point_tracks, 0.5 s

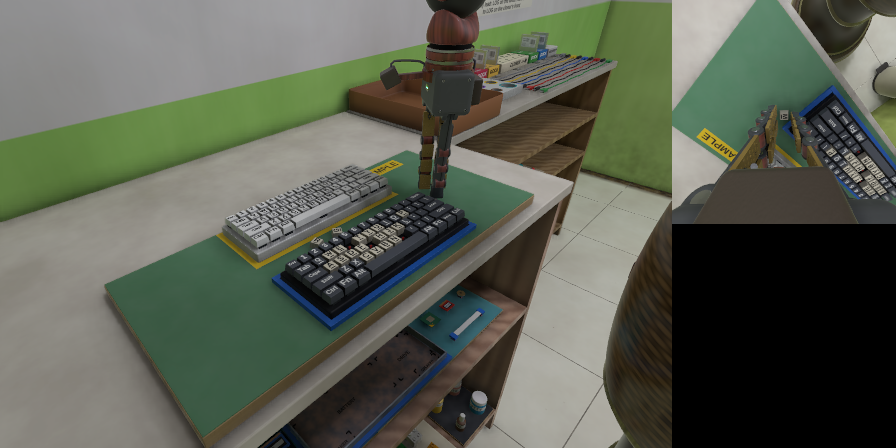R 160 -68 657, 3 84 54, 2 54 -84, 22. Camera 364, -3 -84 -54
0: (442.4, 107.0, 0.592)
1: (431.2, 174.9, 0.675)
2: (437.1, 186.8, 0.640)

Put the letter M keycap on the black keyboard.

0: (441.2, 115.3, 0.599)
1: (430.7, 181.6, 0.681)
2: (435.9, 193.7, 0.646)
